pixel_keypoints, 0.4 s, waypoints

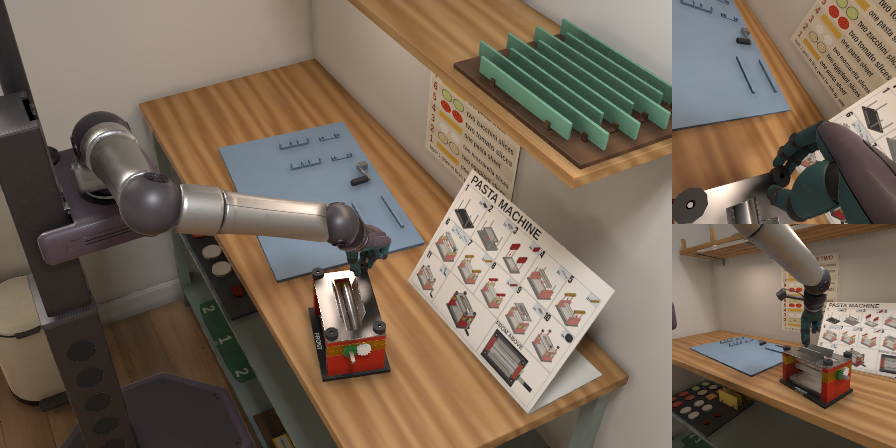R 54 87 1674, 1 75 66, 53 -56 64, 18, tips 16 30 124, 24 64 125, 6 63 126, -10 43 55, -22 42 51. Base. Camera 1290, -1 -76 -65

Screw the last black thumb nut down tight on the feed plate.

R525496500523575494526549505t500492500i500509500m500510499r500498502l501498503 B500500500
